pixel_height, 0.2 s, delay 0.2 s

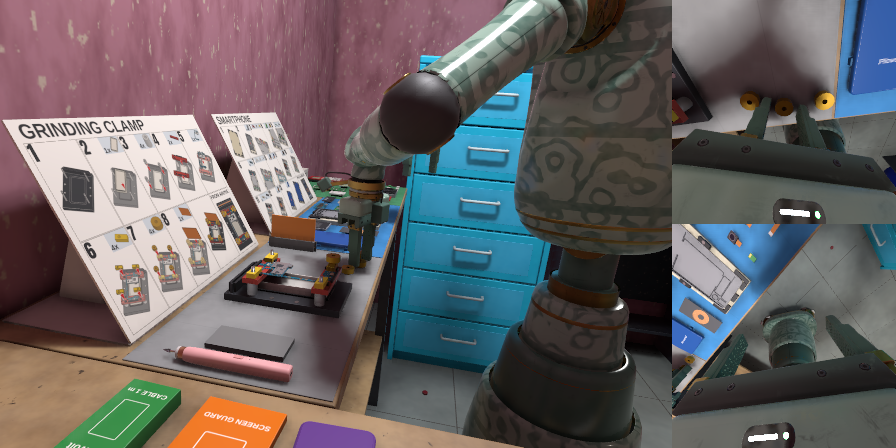R 236 160 1166, 0 100 0, 70 0 71, 110. L 67 288 809, 0 100 0, 56 0 83, 37. Base. Camera 310, 2 27 96, 100 -7 0

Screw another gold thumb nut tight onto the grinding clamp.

R419169149 L359258016500500500500 B500500500
